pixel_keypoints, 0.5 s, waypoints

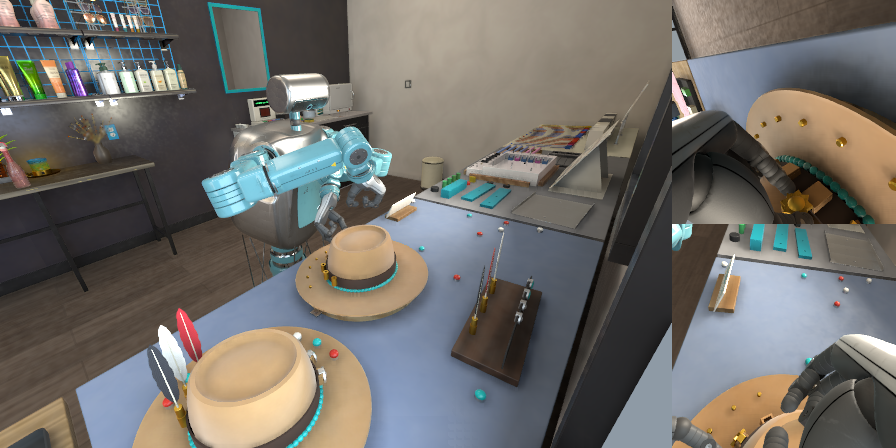R 65 -44 831, -31 67 67, 91 0 42, 8, tips 18 31 106, 18 63 108, 6 43 74. L 17 43 906, 62 73 -28, 78 -55 30, 10, tips 15 -30 124, 15 -65 125, 7 -45 63. Base. Camera 1320, -6 -90 -44

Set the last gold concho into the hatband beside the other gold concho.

R540424500517475498528475502t500500500i500500500m500500500 L482477503507521502502525504t501486496i502514496m500500500 B500500500
